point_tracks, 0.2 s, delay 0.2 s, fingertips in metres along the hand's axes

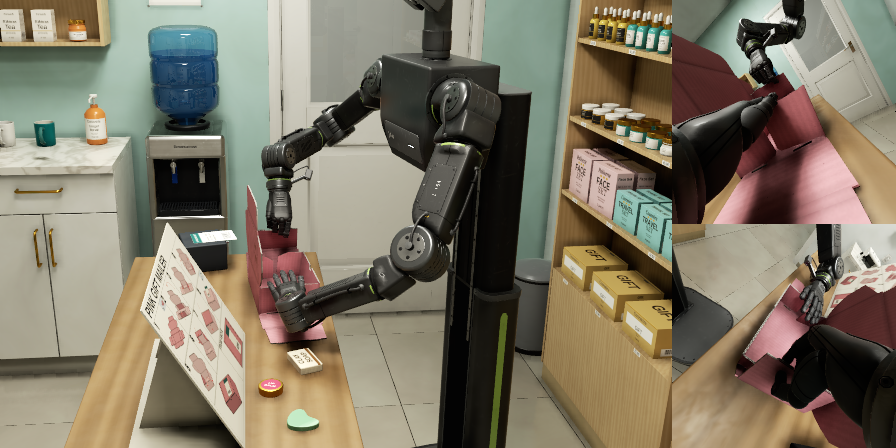R -131 32 1940, -5 85 52, 10 53 -84, 0, tips 14 27 91, 17 39 91, 6 38 52, -8 36 47, -18 35 43. L -94 193 1775, 1 54 84, 27 81 -52, 23, tips 39 -89 62, 23 -121 81, 4 -129 86, -15 -122 82, -33 -101 73. Base. Camera 768, 1 -95 -32
0: (284.3, 194.4, 1.877)
1: (283.3, 233.4, 1.948)
2: (283.6, 237.7, 1.931)
3 thumb: (0.014, 0.027, 0.091)
4 index: (0.017, 0.039, 0.091)
5 middle: (0.006, 0.038, 0.052)
6 ring: (-0.008, 0.036, 0.047)
7 little: (-0.018, 0.035, 0.043)
10: (291.3, 281.7, 1.673)
11: (296.6, 314.1, 1.763)
12: (292.1, 298.1, 1.786)
13 thumb: (0.039, -0.089, 0.062)
14 index: (0.023, -0.121, 0.081)
15 middle: (0.004, -0.129, 0.086)
16 ring: (-0.015, -0.122, 0.082)
17 little: (-0.033, -0.101, 0.073)
base: (0.000, 0.000, 0.000)

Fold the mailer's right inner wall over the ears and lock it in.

0: (284.2, 193.3, 1.863)
1: (283.9, 233.6, 1.931)
2: (284.3, 237.7, 1.914)
3 thumb: (0.016, 0.042, 0.083)
4 index: (0.020, 0.027, 0.079)
5 middle: (0.006, 0.037, 0.053)
6 ring: (-0.009, 0.035, 0.047)
7 little: (-0.018, 0.036, 0.043)
10: (291.4, 286.5, 1.679)
11: (296.6, 319.4, 1.767)
12: (292.0, 302.7, 1.791)
13 thumb: (0.040, -0.088, 0.064)
17 little: (-0.036, -0.095, 0.079)
